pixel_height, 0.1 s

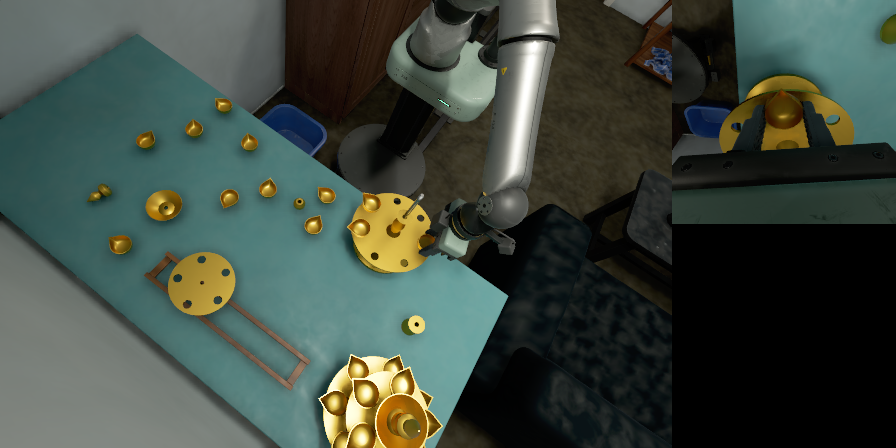R 310 696 263, -17 98 5, -39 -2 -92, 40. Camera 808, 13 91 39, 99 -15 0

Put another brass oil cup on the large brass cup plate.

R427241112500500500515
